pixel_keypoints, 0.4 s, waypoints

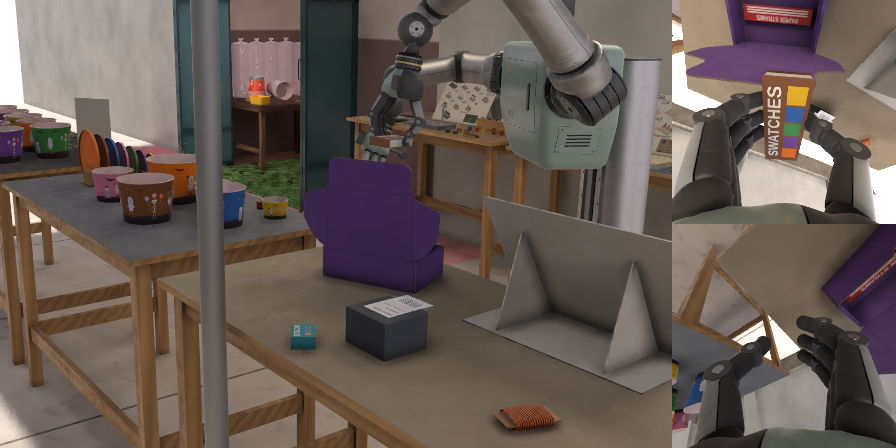R 72 -109 2202, -33 94 -6, 22 1 -98, 29, tips 0 -24 145, 23 23 147, 0 23 147, -23 23 147. L 129 -193 1773, -18 97 16, 85 24 -46, 40, tips 0 30 144, 23 -28 146, 0 -27 147, -23 -27 147. Base. Camera 625, 1 -97 -25

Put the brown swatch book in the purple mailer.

R539378499523440498527439501t500500500i500501499m500500500r500500500 L566305566570383569552379564t500486496i500508498m500508498r500508498 B499500500
